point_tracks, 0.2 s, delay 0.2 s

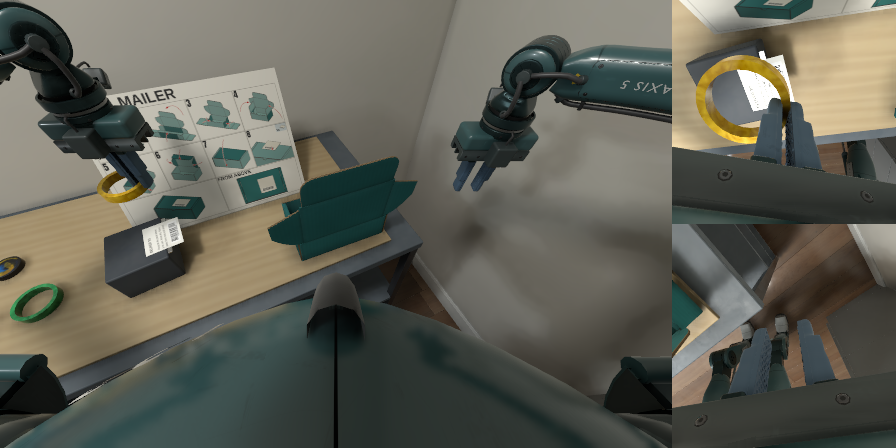R 260 -80 497, -1 61 80, 100 0 1, 26. L -340 -77 438, 0 62 79, 100 -4 4, 6. Base. Head 0 52. Camera 510, 0 -62 -79
0: (498.6, 127.6, 0.402)
1: (455.2, 182.7, 0.497)
2: (478.2, 182.8, 0.497)
10: (86.5, 112.5, 0.344)
11: (147.4, 178.4, 0.439)
12: (132.3, 179.0, 0.438)
base: (0.000, 0.000, 0.000)
head: (0.000, 0.906)

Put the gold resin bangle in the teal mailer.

0: (498.5, 127.9, 0.402)
1: (455.1, 182.9, 0.497)
2: (478.1, 182.9, 0.498)
10: (188.1, 119.0, 0.377)
11: (222.9, 177.6, 0.475)
12: (212.0, 181.0, 0.469)
